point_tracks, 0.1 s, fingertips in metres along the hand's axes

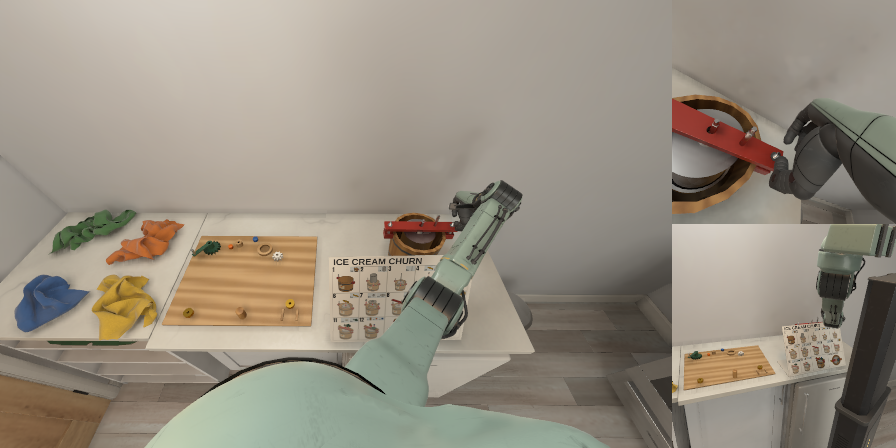R 418 -10 898, 1 65 76, 17 -75 64, 13, tips 23 33 129, 24 78 131, 8 52 87, -13 49 76. Base. Head -25 49. Camera 872, 0 -66 -75
0: (467.5, 194.9, 0.807)
1: (455.1, 223.7, 0.887)
2: (453.9, 216.6, 0.908)
3 thumb: (0.023, 0.033, 0.129)
4 index: (0.024, 0.078, 0.131)
5 middle: (0.008, 0.052, 0.087)
6 ring: (-0.013, 0.049, 0.076)
base: (0.000, 0.000, 0.000)
head: (-0.443, 0.849)

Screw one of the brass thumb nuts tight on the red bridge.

0: (467.8, 194.3, 0.804)
1: (455.3, 223.3, 0.884)
2: (454.1, 216.0, 0.906)
5 middle: (0.008, 0.052, 0.089)
6 ring: (-0.013, 0.048, 0.079)
head: (-0.442, 0.849)
